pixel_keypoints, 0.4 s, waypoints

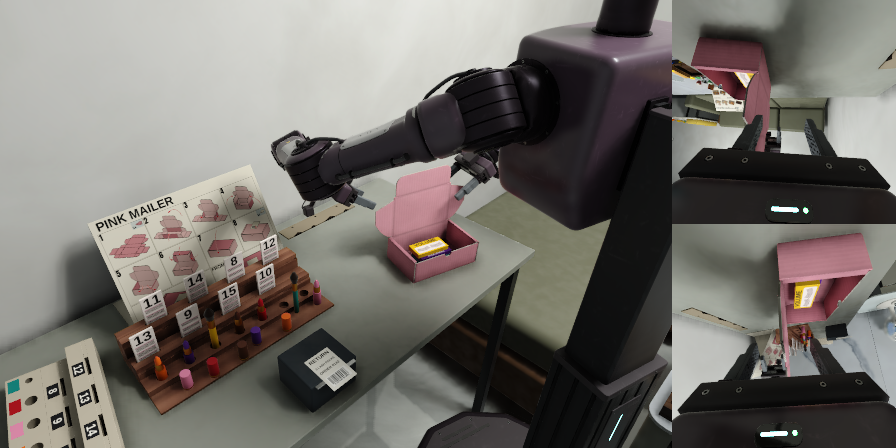R 320 -99 1334, -73 68 2, 43 49 -76, 74. L 78 -68 1285, 76 28 59, -42 -49 77, 60. Base. Camera 1606, -1 -84 -55

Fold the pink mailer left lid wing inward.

R637409498597443496615462501 L496449509522461508536480509
